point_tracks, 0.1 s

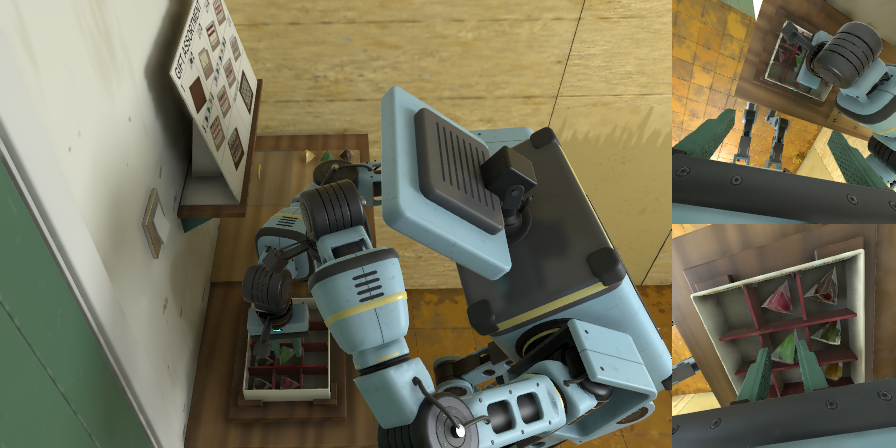R -96 253 1242, 12 69 71, -99 9 7, 30. L -12 101 985, -3 57 82, -19 -81 56, 110. Camera 1150, -1 -69 -72
0: (275.9, 314.1, 1.156)
1: (299.3, 348.3, 1.240)
2: (274.6, 350.2, 1.243)
10: (328.9, 245.8, 0.886)
11: (320.1, 252.6, 1.021)
12: (334.7, 323.6, 0.948)

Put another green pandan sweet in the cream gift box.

0: (276.2, 315.9, 1.160)
1: (298.4, 350.0, 1.244)
2: (276.0, 351.7, 1.247)
10: (328.8, 245.7, 0.887)
11: (320.0, 252.6, 1.021)
12: (334.7, 323.5, 0.949)
